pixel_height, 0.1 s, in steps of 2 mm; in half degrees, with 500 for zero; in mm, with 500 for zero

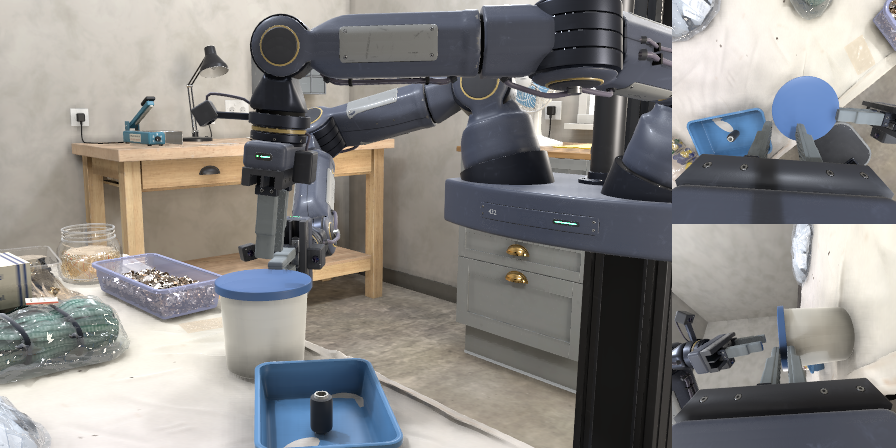R -79 216 868, -17 0 -99, 1 100 0, 9. L -78 157 763, -10 100 1, 17 1 99, 34. Camera 1042, 0 17 99, 100 0 0

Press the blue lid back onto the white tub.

R277271413501500500491 L258247436501500501500
